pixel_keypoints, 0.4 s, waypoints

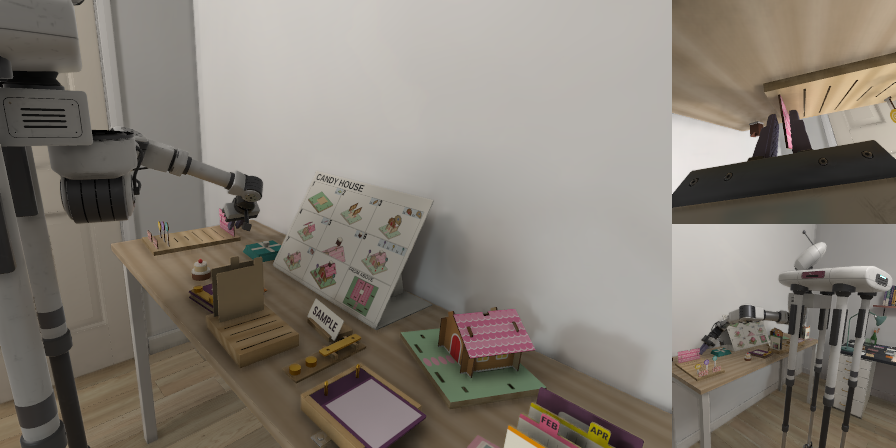R -360 5 1411, -44 51 74, -80 15 -58, 17. Base. Camera 1301, 4 -96 -29

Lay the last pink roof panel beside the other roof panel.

R407473500401500497395501503 B500500500
